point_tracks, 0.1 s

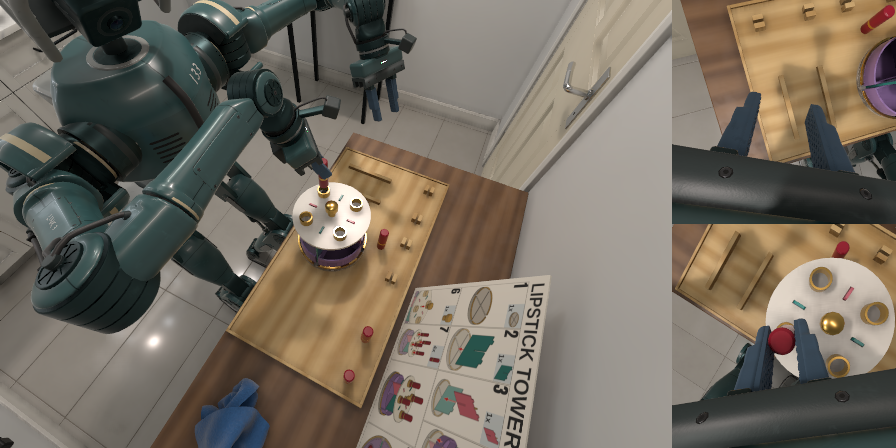R -26 -112 612, 42 34 84, 30 82 -49, 20. L 116 -264 719, 28 77 57, -80 52 -30, 42. Base. Camera 701, 0 -50 -86
0: (288.8, 130.5, 0.511)
1: (319.0, 159.2, 0.621)
2: (324.7, 173.9, 0.602)
10: (374.0, 54.4, 0.650)
11: (374.7, 115.6, 0.709)
12: (394.7, 104.7, 0.728)
base: (0.000, 0.000, 0.000)

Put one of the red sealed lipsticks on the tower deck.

0: (289.6, 135.6, 0.526)
1: (320.2, 165.9, 0.632)
2: (323.1, 173.2, 0.622)
10: (373.9, 54.4, 0.650)
11: (374.6, 115.6, 0.709)
12: (394.6, 104.7, 0.728)
